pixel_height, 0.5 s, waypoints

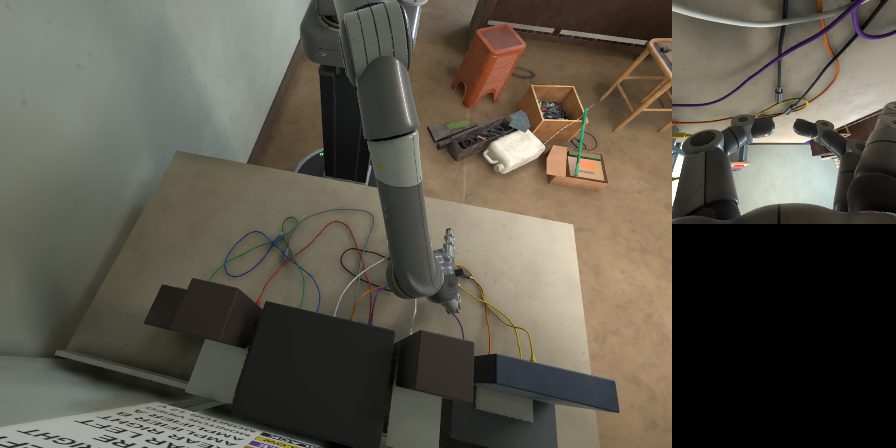R 301 799 219, 55 81 18, -14 -12 98, 22, tips 0 -24 158, 30 125 157, 0 22 160, -30 123 159. Base. Camera 863, 0 90 43, 100 0 0

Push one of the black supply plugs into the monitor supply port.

R447284016500502500500t500500500i500500500m500500500r500503498 B500500500
